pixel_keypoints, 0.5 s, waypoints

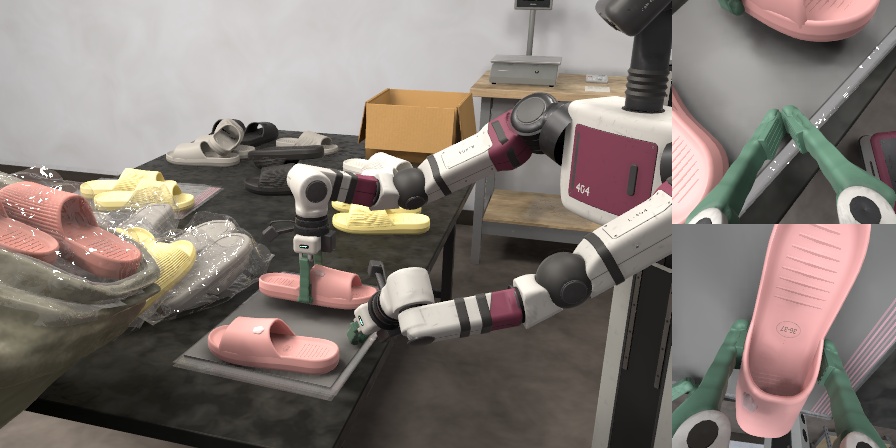R -48 127 1459, 0 94 34, 30 -32 90, 67. L 40 203 1336, -38 46 80, 84 -19 51, 0. Camera 666, 0 -94 -34

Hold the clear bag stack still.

R474523505468618507481593503 L549630501526663502515668500
